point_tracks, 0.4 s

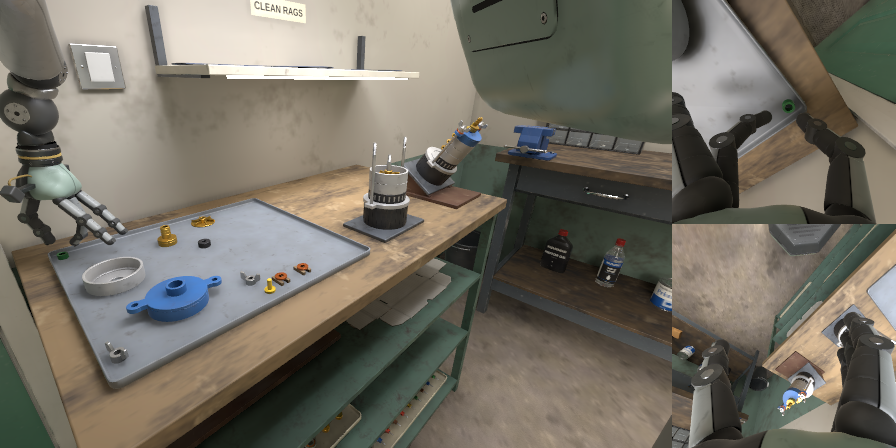R 392 -257 551, -2 92 40, -100 -1 -2, 126, tips 0 -75 145, 23 74 147, 0 74 147, -23 74 147. L -532 26 650, -9 92 39, -99 -6 -8, 28, tips 0 24 145, 23 -103 129, 0 -22 147, -23 -102 129. Base. Camera 343, 2 -92 -40
0: (598.0, -21.8, 0.503)
1: (617.4, 67.3, 0.552)
2: (529.8, 65.7, 0.549)
3: (0.000, -0.075, 0.145)
4: (0.023, 0.074, 0.147)
5: (0.000, 0.074, 0.147)
6: (-0.023, 0.074, 0.147)
10: (45.1, 176.2, 0.603)
11: (47.5, 235.7, 0.648)
12: (73.7, 237.0, 0.652)
13: (0.000, 0.024, 0.145)
14: (0.023, -0.103, 0.129)
15: (0.000, -0.022, 0.147)
16: (-0.023, -0.102, 0.129)
base: (0.000, 0.000, 0.000)

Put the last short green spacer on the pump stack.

0: (597.6, -21.4, 0.503)
1: (617.0, 67.6, 0.553)
2: (529.5, 65.9, 0.550)
10: (46.9, 177.7, 0.606)
11: (49.1, 236.9, 0.650)
12: (75.4, 238.1, 0.655)
14: (0.023, -0.102, 0.129)
15: (0.000, -0.023, 0.147)
16: (-0.023, -0.103, 0.129)
